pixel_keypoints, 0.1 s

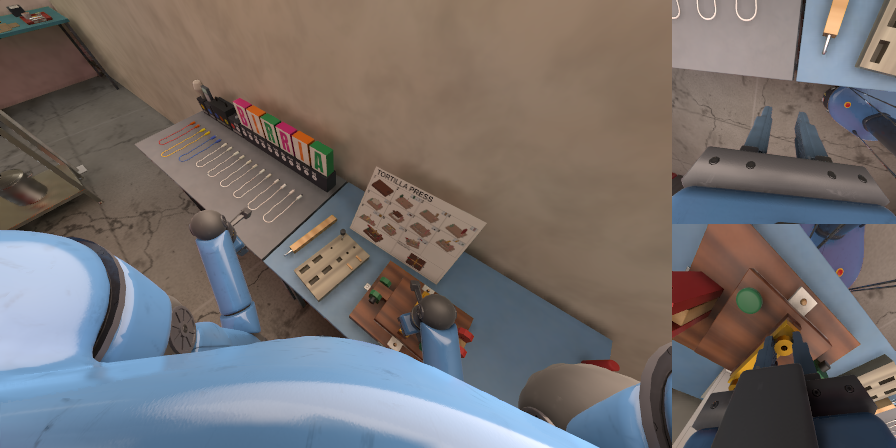R 223 314 683, 0 54 84, -97 19 -12, 25. L -322 77 748, -8 33 94, 69 70 -19, 34. Base. Camera 870, 0 -54 -84

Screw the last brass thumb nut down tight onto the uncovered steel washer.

R584641500580649500563655500 L389518500 B500500500
